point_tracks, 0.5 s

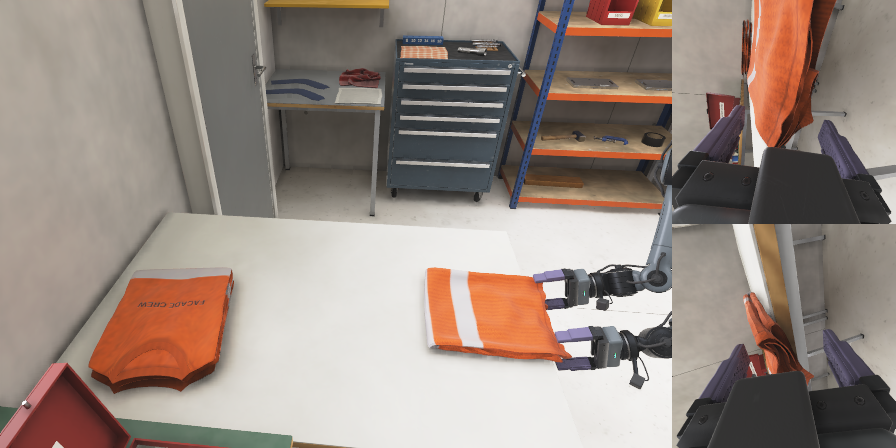R 568 190 1225, -96 16 24, 27 80 53, 94. L 546 308 1061, -96 16 24, 27 80 54, 94. Base. Camera 869, 0 -81 -58
0: (585.0, 285.5, 1.196)
1: (537.5, 276.1, 1.195)
2: (538.5, 305.2, 1.255)
10: (615.6, 345.3, 1.032)
11: (560.4, 364.7, 1.092)
12: (560.7, 334.6, 1.030)
base: (0.000, 0.000, 0.000)

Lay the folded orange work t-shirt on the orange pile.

0: (579.4, 285.0, 1.198)
1: (532.0, 275.7, 1.197)
2: (533.3, 304.8, 1.258)
10: (609.6, 344.9, 1.033)
11: (554.8, 364.3, 1.093)
12: (554.7, 334.2, 1.032)
